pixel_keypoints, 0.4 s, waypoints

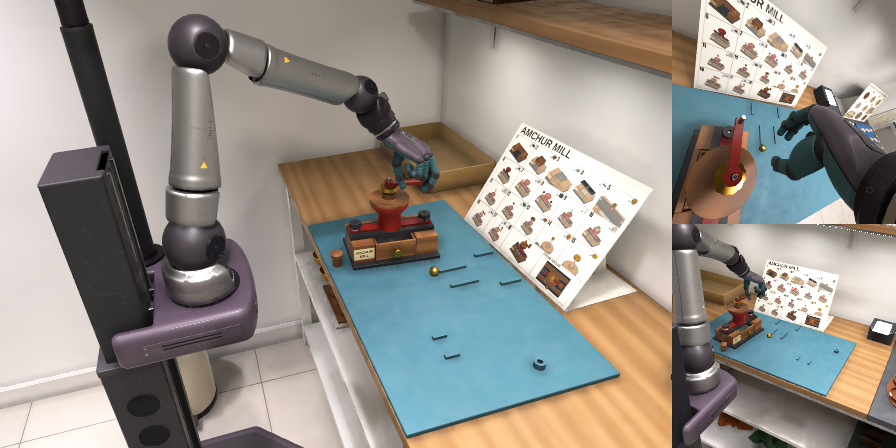R 175 -90 1156, 6 87 49, 97 8 -25, 34, tips 14 23 124, 24 71 125, 6 71 125, -10 40 66, -21 39 60. Base. Camera 748, -5 -86 -51

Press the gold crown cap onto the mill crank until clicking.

R586380487573459477598451502t500500500i501500500m500500499r500500499l500500500 B500500500
